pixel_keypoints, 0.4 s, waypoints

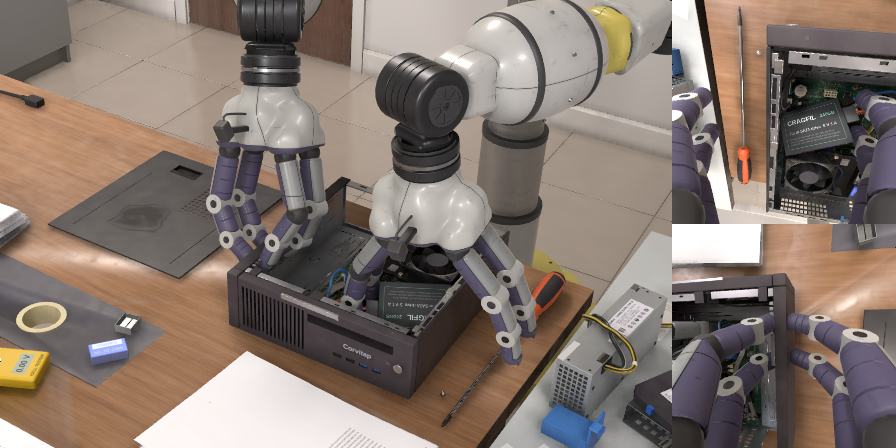R -98 36 1488, -3 98 20, -84 -13 52, 10, tips 29 -20 235, 29 15 232, -29 19 232, -29 -7 232. L 139 128 1404, 11 84 54, -88 -17 44, 202, tips 29 115 234, 29 -115 234, -29 -116 235, -29 118 233. Camera 930, 2 -84 -55

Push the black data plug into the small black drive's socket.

R431414500436537501426535498t501531485i501461478m501462480r501531483 L594532499532616500676668496t500499501i500500500m500500500r500492503
